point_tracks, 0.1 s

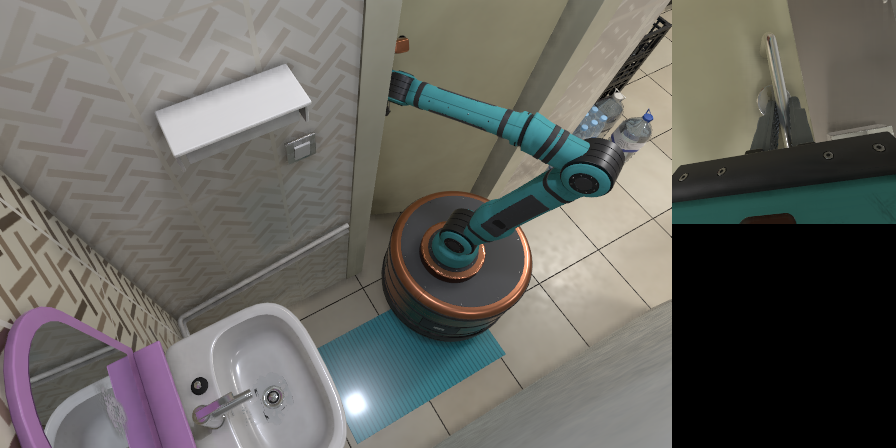R 95 -484 1464, -42 -40 82, -87 44 -23, 14. Camera 2103, 0 -47 -88
0: (381.9, 82.8, 1.366)
1: (367.9, 76.1, 1.468)
2: (359.3, 79.7, 1.460)

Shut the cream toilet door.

0: (393.6, 97.0, 1.342)
1: (372.6, 90.5, 1.437)
2: (367.9, 93.3, 1.431)
